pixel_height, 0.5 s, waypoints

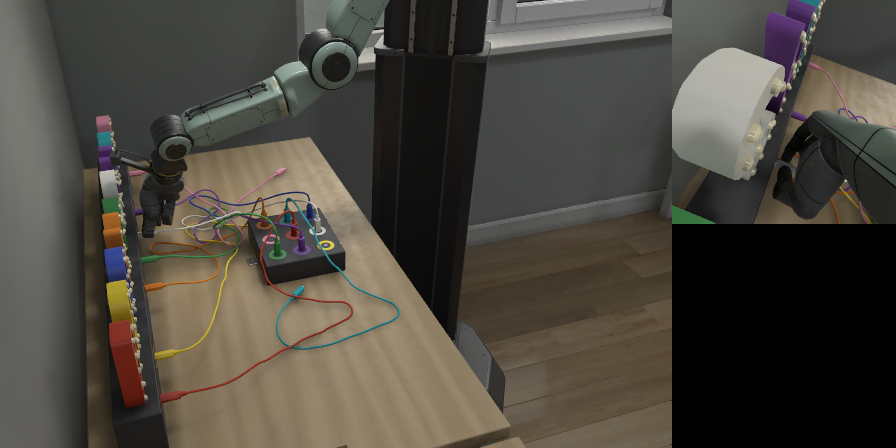R -412 794 1203, -19 90 -39, -23 34 91, 0, tips 21 42 128, 25 67 131, 8 54 76, -14 52 67. Base. Camera 840, 0 53 85, 100 1 0

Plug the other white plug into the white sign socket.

R140237048500500501500t504518491i504483489m500500500r500500500 B500500500
